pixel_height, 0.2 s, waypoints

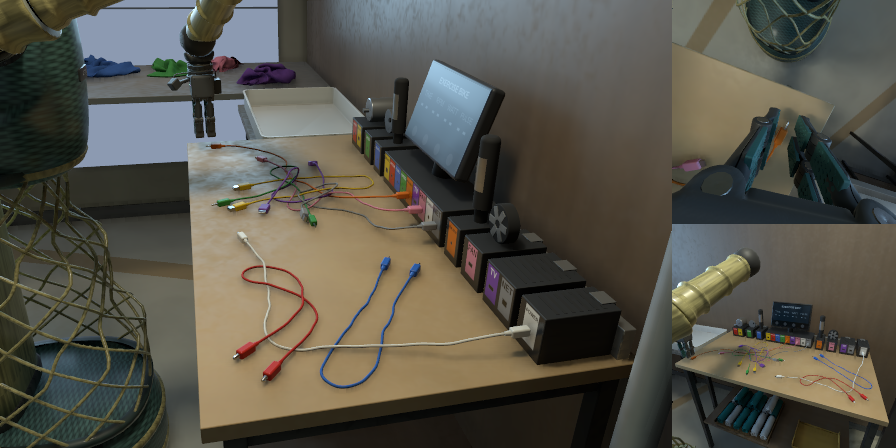R -338 466 1552, 0 100 0, -29 0 96, 23. Base. Camera 523, 1 43 90, 100 -2 0

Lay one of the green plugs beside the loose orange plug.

R205124075500524501503 B500500500
